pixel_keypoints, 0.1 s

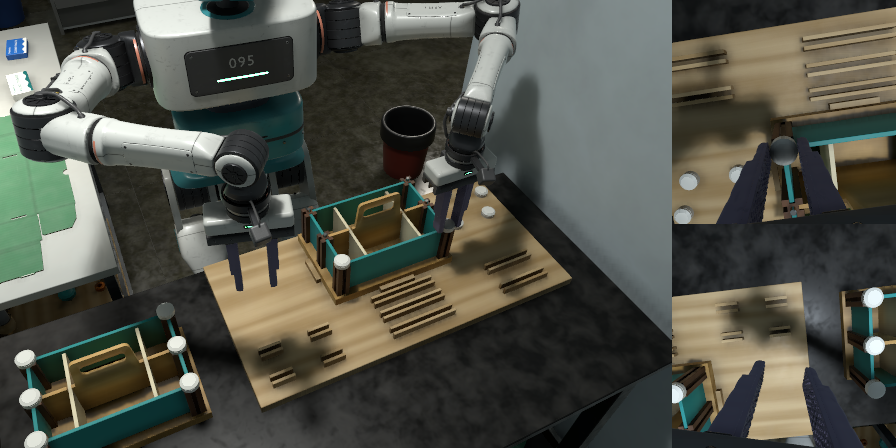R -132 91 975, -3 69 72, -98 11 -15, 44. L 225 -4 1190, -2 69 72, -90 30 -31, 31. Base. Camera 986, 2 -69 -72

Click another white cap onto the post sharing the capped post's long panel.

R414507500 L620430500595503498623488502 B500500500
